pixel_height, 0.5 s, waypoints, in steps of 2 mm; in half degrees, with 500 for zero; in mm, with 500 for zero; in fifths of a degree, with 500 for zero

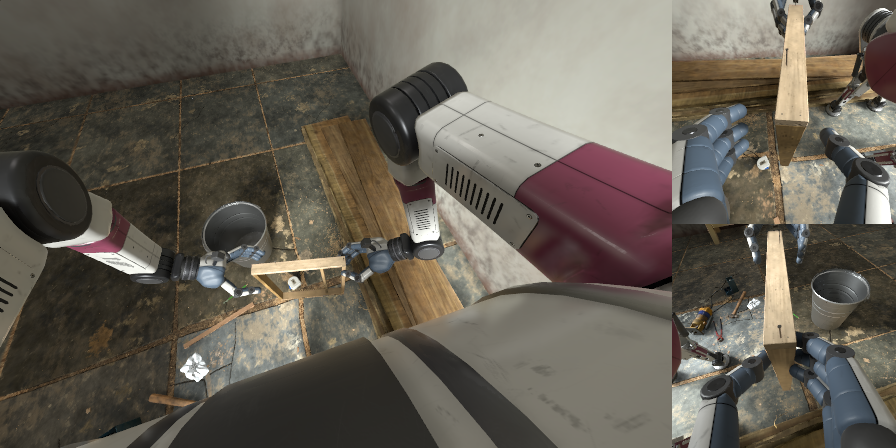R 28 629 202, -80 59 -6, -7 0 100, 22, tips 0 -22 145, 23 11 147, 0 18 145, -23 13 148. L -230 634 182, 81 57 10, 11 2 -99, 84, tips 0 52 145, 23 -50 147, 0 -50 147, -23 -50 147. Head -17 62. Camera 1135, 0 88 47, 100 0 0

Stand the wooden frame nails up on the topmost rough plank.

R360259254501512501485t500525489i500488495m500490497r500481491 L238272258500497500501t500500500i500499500m500500500r500499500 E499500
